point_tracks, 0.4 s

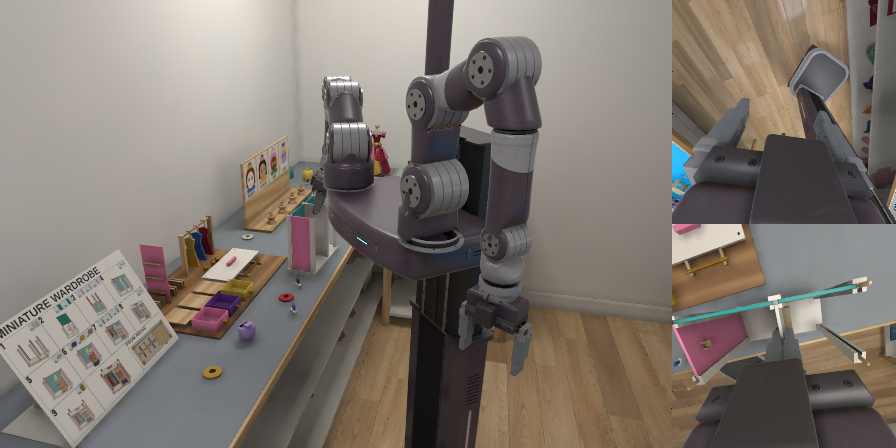R -66 -60 1892, -26 85 46, 35 -36 86, 5. L 279 233 950, 0 92 38, -69 -28 67, 94. Base. Camera 867, -1 -93 -38
0: (324.9, 176.4, 1.837)
1: (315.3, 207.4, 1.881)
2: (318.0, 205.0, 1.903)
10: (497.2, 294.3, 0.904)
11: (462.6, 338.9, 0.988)
12: (518.6, 366.8, 0.911)
base: (0.000, 0.000, 0.000)

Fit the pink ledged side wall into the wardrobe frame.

0: (324.8, 176.7, 1.838)
1: (314.4, 208.3, 1.876)
2: (318.7, 204.6, 1.910)
10: (497.0, 294.1, 0.904)
11: (462.5, 338.7, 0.988)
12: (518.5, 366.5, 0.912)
